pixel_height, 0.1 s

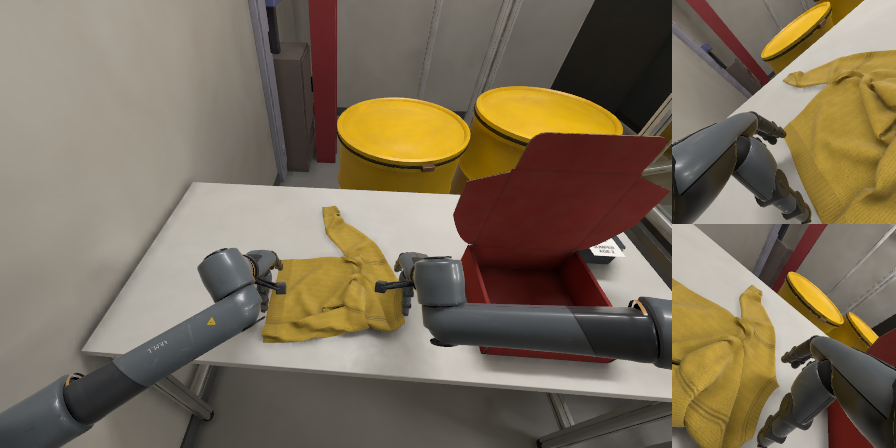R 157 593 373, 0 100 1, 9 -1 100, 96, tips 16 -11 123, 29 101 125, 6 104 125, -18 104 121. L -157 606 388, 1 100 -1, -9 -1 -100, 96, tips 17 10 123, 29 -103 125, 6 -104 125, -18 -104 121. Base. Head 7 46. Camera 670, 0 72 70, 100 0 0

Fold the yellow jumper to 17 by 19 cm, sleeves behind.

R402287075500500500499t500500500i500504499m500500500r500500500 L270284062t500500501i500499500m500500500r500500500 B500500500
